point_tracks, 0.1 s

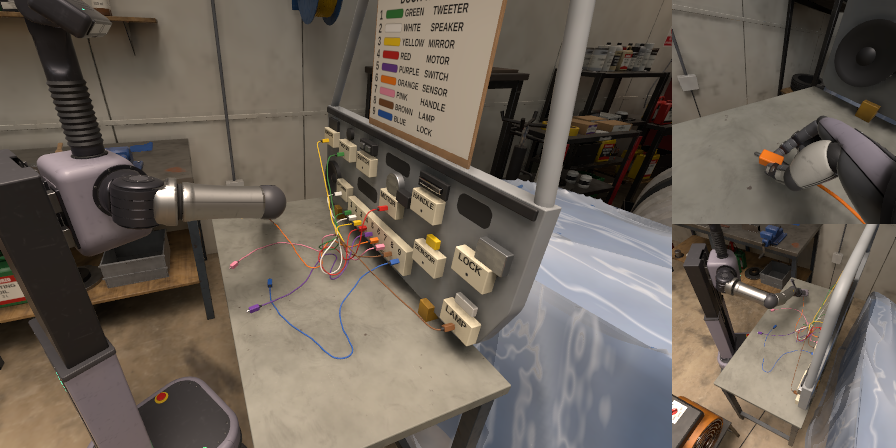R -281 -34 1344, -51 47 72, 65 -34 68, 3, tips 12 27 104, 13 48 105, 5 37 53, -8 34 48. Base. Camera 673, 3 -88 -48
0: (275.1, 198.3, 1.257)
1: (261.0, 215.2, 1.336)
2: (265.7, 213.4, 1.352)
3: (0.012, 0.027, 0.104)
4: (0.013, 0.048, 0.105)
5: (0.005, 0.037, 0.053)
6: (-0.008, 0.034, 0.048)
base: (0.000, 0.000, 0.000)

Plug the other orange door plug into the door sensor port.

0: (275.1, 197.7, 1.256)
1: (261.4, 214.5, 1.336)
2: (265.4, 212.9, 1.350)
3: (0.015, 0.045, 0.098)
4: (0.017, 0.030, 0.098)
5: (0.005, 0.038, 0.053)
6: (-0.008, 0.035, 0.048)
